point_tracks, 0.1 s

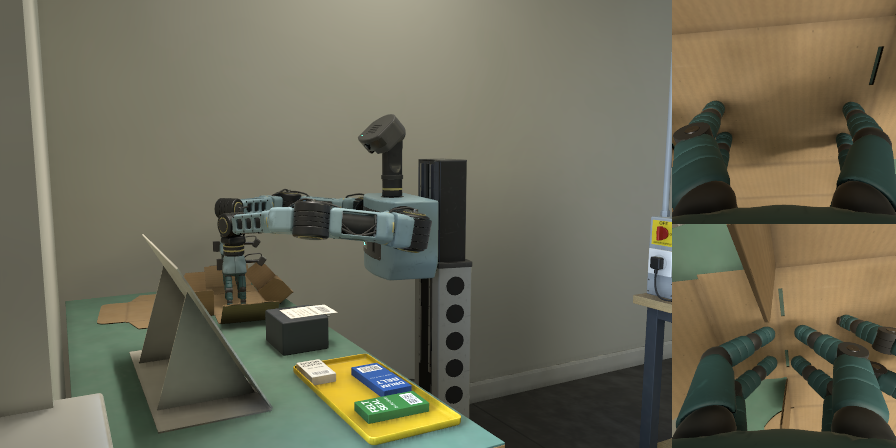R -321 173 1868, 1 99 13, 22 12 -97, 18, tips 18 -16 130, 19 18 131, -19 15 131, -19 -15 131. L -289 220 1736, 1 99 13, 22 13 -97, 112, tips 19 66 131, 19 -67 131, -19 -66 131, -19 67 130. Base. Camera 456, -1 -99 -13
0: (229.5, 240.6, 1.852)
1: (230.6, 277.7, 1.886)
2: (231.2, 280.3, 1.849)
3: (0.018, -0.016, 0.130)
4: (0.019, 0.018, 0.131)
5: (-0.019, 0.015, 0.131)
6: (-0.019, -0.015, 0.131)
10: (233.1, 258.4, 1.720)
11: (235.8, 305.5, 1.672)
12: (232.9, 294.1, 1.800)
13: (0.019, 0.066, 0.131)
14: (0.019, -0.067, 0.131)
15: (-0.019, -0.066, 0.131)
16: (-0.019, 0.067, 0.130)
base: (0.000, 0.000, 0.000)

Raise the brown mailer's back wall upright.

0: (216.5, 237.7, 1.845)
1: (217.6, 273.9, 1.894)
2: (218.3, 278.7, 1.827)
3: (0.019, -0.033, 0.131)
4: (0.019, 0.034, 0.130)
5: (-0.019, 0.033, 0.131)
6: (-0.019, -0.032, 0.131)
10: (233.4, 261.1, 1.720)
11: (236.1, 307.8, 1.677)
12: (233.6, 297.1, 1.794)
13: (0.019, 0.067, 0.131)
14: (0.019, -0.060, 0.133)
15: (-0.019, -0.061, 0.132)
16: (-0.019, 0.062, 0.133)
